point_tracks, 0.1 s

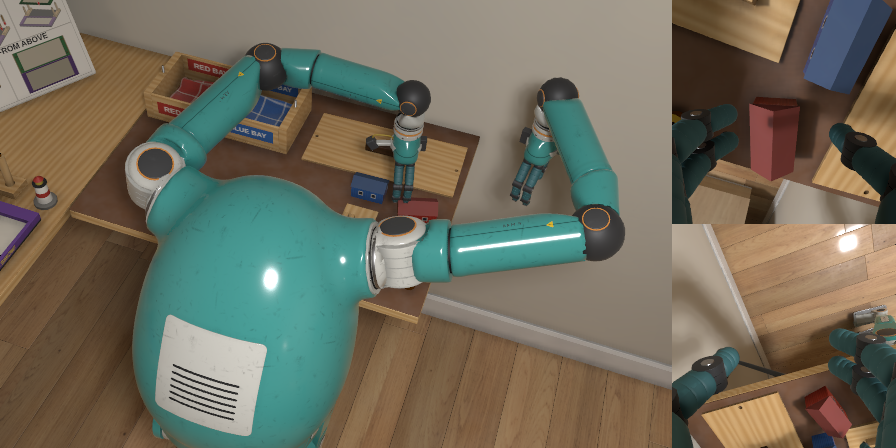R 403 -80 1659, -3 66 75, -56 61 -56, 67, tips 0 -43 146, 12 41 146, -12 42 147. L 141 -91 1749, -4 66 75, 3 -75 67, 69, tips 0 43 146, 12 -43 147, -12 -43 147. Base. Camera 1349, 4 -66 -75
0: (542.8, 141.4, 1.569)
1: (538.4, 172.1, 1.683)
2: (520.3, 196.6, 1.634)
3: (0.000, -0.043, 0.146)
4: (0.012, 0.041, 0.146)
5: (-0.012, 0.042, 0.147)
10: (405.3, 140.7, 1.659)
11: (398.9, 167.1, 1.778)
12: (400.0, 196.2, 1.719)
13: (0.000, 0.043, 0.146)
14: (0.012, -0.043, 0.147)
15: (-0.012, -0.043, 0.147)
base: (0.000, 0.000, 0.000)

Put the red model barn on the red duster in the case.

0: (542.7, 141.5, 1.569)
1: (538.4, 172.1, 1.683)
2: (520.2, 196.6, 1.634)
4: (0.012, 0.042, 0.146)
10: (405.1, 140.7, 1.659)
11: (398.7, 167.1, 1.778)
12: (399.8, 196.2, 1.719)
base: (0.002, -0.018, 0.000)
